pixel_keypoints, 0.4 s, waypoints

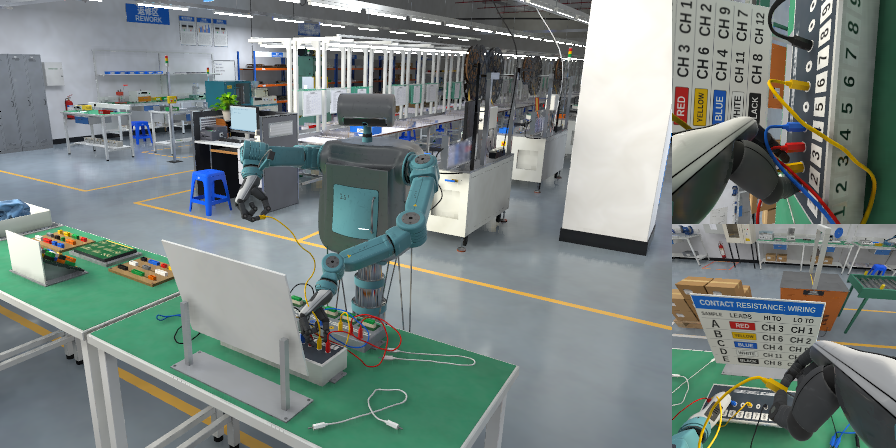R -219 -12 1572, 53 85 -1, -74 46 -49, 0, tips 18 35 106, 19 56 109, 7 45 63. L -47 328 1505, 29 92 -26, 85 -13 50, 13, tips 15 -27 124, 15 -68 125, 7 -43 73. Base. Camera 832, 1 -96 -28

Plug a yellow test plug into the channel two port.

R404441500427491499423494501t501518490i504483487m500500501 L471609500489666502476672499t501501500i500500500m499499504 B501499500
